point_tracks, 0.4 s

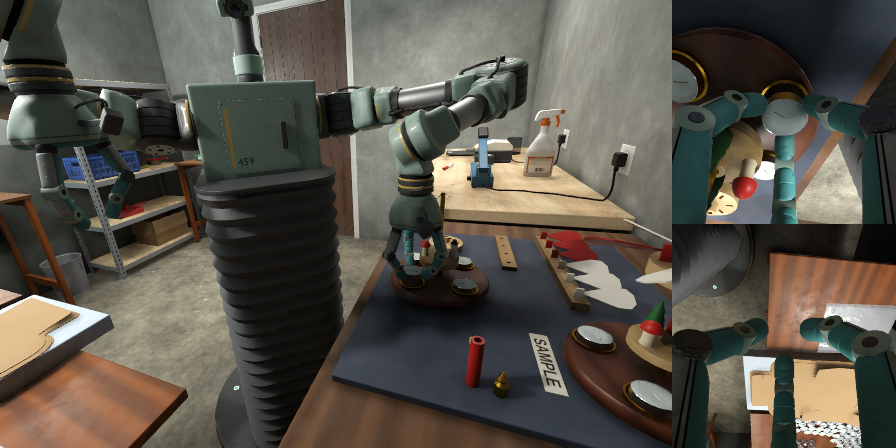R -336 -14 411, 6 94 35, -72 28 -63, 31, tips 0 -23 146, 20 12 147, -20 12 146. L 146 85 572, 6 94 35, -89 21 -40, 33, tips 0 26 146, 21 -12 146, -21 -12 146. Base. Camera 352, -6 -94 -35
0: (55.7, 119.9, 0.369)
1: (111.4, 207.9, 0.427)
2: (65.4, 217.4, 0.395)
3: (0.000, -0.023, 0.146)
4: (0.020, 0.012, 0.147)
5: (-0.020, 0.012, 0.146)
10: (413.9, 207.5, 0.530)
11: (400.6, 271.4, 0.561)
12: (422.7, 264.0, 0.583)
13: (0.000, 0.026, 0.146)
14: (0.021, -0.012, 0.146)
15: (-0.021, -0.012, 0.146)
base: (0.000, 0.000, 0.000)

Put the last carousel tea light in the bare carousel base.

0: (55.8, 119.8, 0.369)
1: (111.3, 207.9, 0.427)
2: (65.5, 217.4, 0.395)
4: (0.020, 0.012, 0.146)
5: (-0.021, 0.013, 0.147)
10: (415.6, 214.0, 0.535)
11: (403.5, 276.1, 0.567)
12: (419.3, 271.3, 0.583)
13: (0.000, 0.020, 0.144)
14: (0.014, -0.008, 0.143)
15: (-0.014, -0.008, 0.143)
